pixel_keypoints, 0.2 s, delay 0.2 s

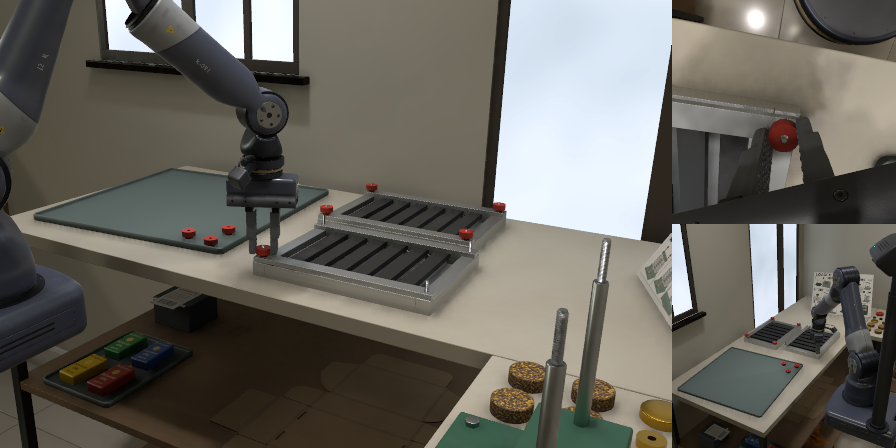R -120 37 1159, -2 95 31, -100 -3 3, 24. Base. Camera 445, 1 -95 -31

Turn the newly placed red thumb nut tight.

R426427500444533500411531501
